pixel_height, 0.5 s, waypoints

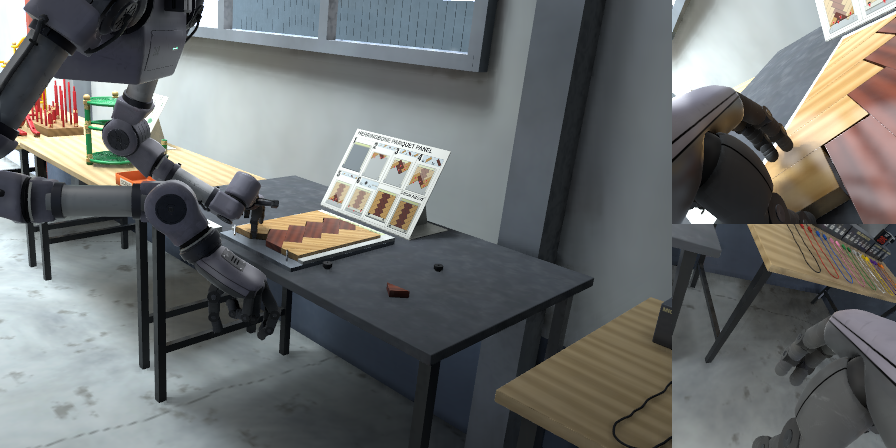R -118 468 894, 0 100 0, 100 0 -3, 56, tips 15 11 124, 24 82 125, 5 82 125, -11 40 66, -27 38 59. L -188 570 1705, 1 95 31, -2 31 -95, 56, tips 15 -11 124, 24 -83 126, 5 -82 126, -11 -40 64, -27 -38 58. Base. Camera 613, 2 30 95, 100 -7 0

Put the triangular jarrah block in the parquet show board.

R240325145500500500501t500500500i500500500m500499500r500500500l500500500 L260215080487526501488t499494500i500505500m500506500r500500502l500500501
